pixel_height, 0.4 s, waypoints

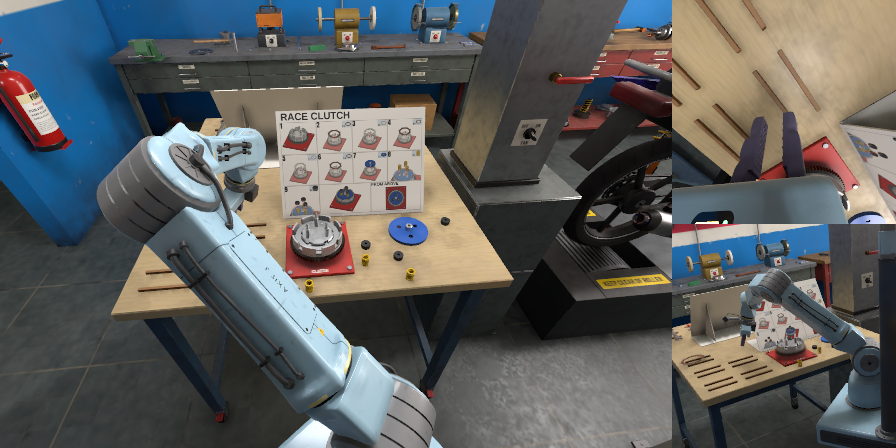R -251 505 626, -27 95 17, 31 -8 95, 19. Head -40 42. Camera 611, 0 67 74, 100 0 0

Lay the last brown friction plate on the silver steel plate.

R199196082511524524500 E501500
